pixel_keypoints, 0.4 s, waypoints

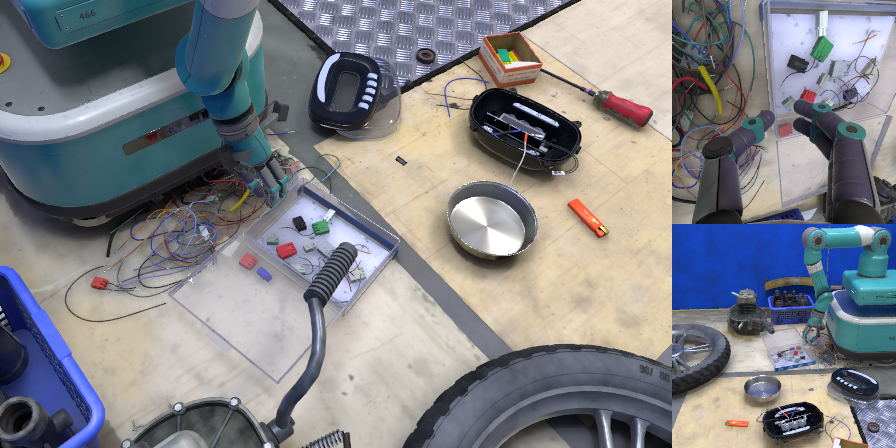R -108 -46 844, 20 68 71, 79 31 -53, 15, tips 0 -15 122, 10 15 123, -10 14 123. Camera 760, 6 -56 -83

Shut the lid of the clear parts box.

R408392535420468538439481538t500501500i500500500m500501500
